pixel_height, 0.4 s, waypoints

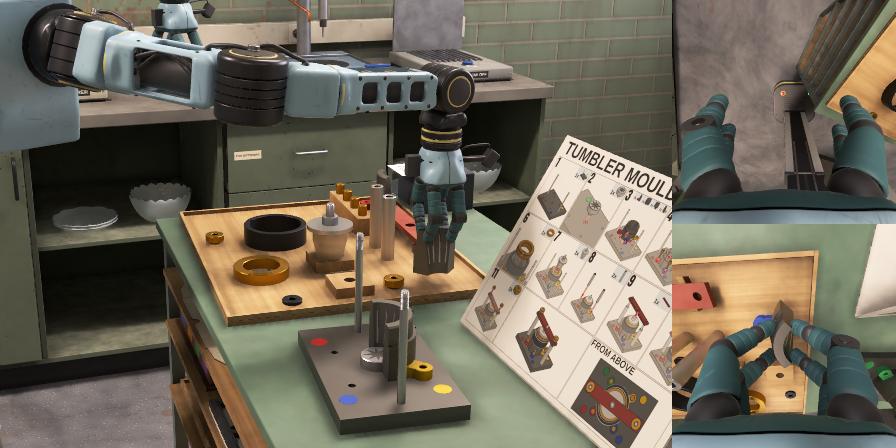R 157 482 1372, 0 100 0, 25 0 -97, 11, tips 18 -14 130, 19 13 130, -19 13 129, -19 -14 130. L -307 329 1873, 0 100 0, 68 0 -74, 112, tips 19 66 131, 19 -66 131, -19 -66 131, -19 66 131. Base. Camera 576, 0 32 95, 100 -1 0

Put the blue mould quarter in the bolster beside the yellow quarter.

R438200165500584500489t500514494i500480490m500482491r500520491 L176071247500500500500 B500500500
